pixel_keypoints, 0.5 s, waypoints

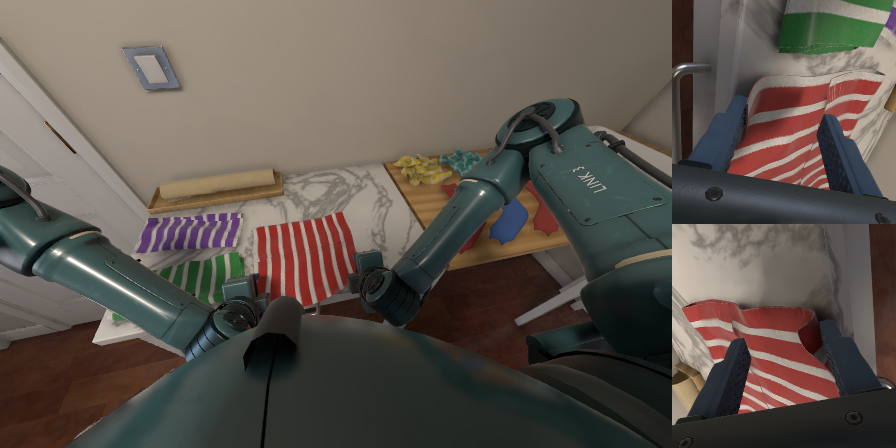R 56 111 536, -13 1 99, 15 99 1, 55. L -178 151 500, -13 -2 99, -15 -99 -4, 55. Base. Head -11 49. Camera 1353, 0 -66 -75

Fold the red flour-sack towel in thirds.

R533563522519550525525590494 L404620511419579516423623499 B500500500
